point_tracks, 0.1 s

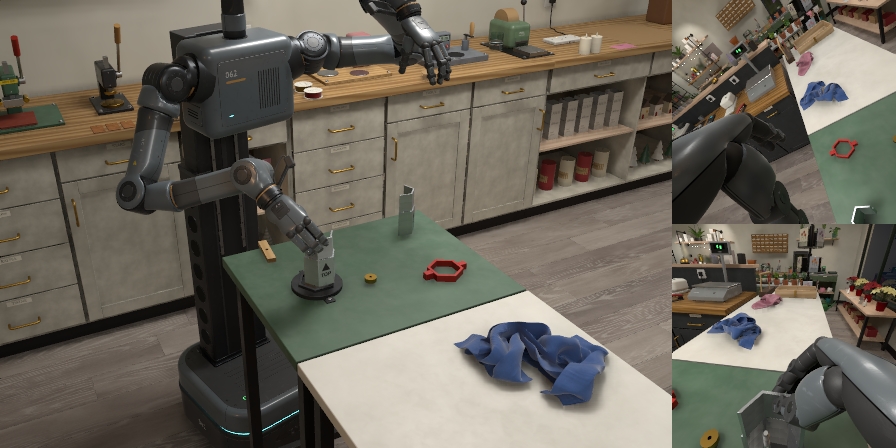R -36 40 1600, 60 64 48, 31 37 -88, 0, tips 16 41 123, 24 54 124, 6 56 125, -13 50 121. L 205 -371 1750, 1 89 46, -63 -35 69, 96, tips 17 13 122, 29 -106 123, 6 -107 125, -18 -107 121. Base. Camera 923, -1 -89 -46
0: (285.6, 205.8, 1.543)
1: (317.8, 238.9, 1.609)
2: (320.4, 242.4, 1.592)
3: (0.016, 0.041, 0.123)
4: (0.024, 0.054, 0.124)
5: (0.006, 0.056, 0.125)
6: (-0.013, 0.050, 0.121)
10: (420.3, 23.6, 1.695)
11: (401.7, 68.2, 1.790)
12: (435.2, 78.0, 1.710)
13: (0.017, 0.013, 0.122)
14: (0.029, -0.106, 0.123)
15: (0.006, -0.107, 0.125)
16: (-0.018, -0.107, 0.121)
base: (0.000, 0.000, 0.000)

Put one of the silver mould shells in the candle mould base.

0: (285.5, 205.8, 1.545)
1: (317.3, 238.9, 1.612)
2: (320.0, 242.5, 1.594)
3: (0.024, 0.075, 0.103)
4: (0.022, 0.032, 0.113)
5: (0.006, 0.043, 0.118)
6: (-0.012, 0.050, 0.121)
10: (420.3, 23.5, 1.695)
11: (401.7, 68.1, 1.791)
12: (435.2, 77.8, 1.711)
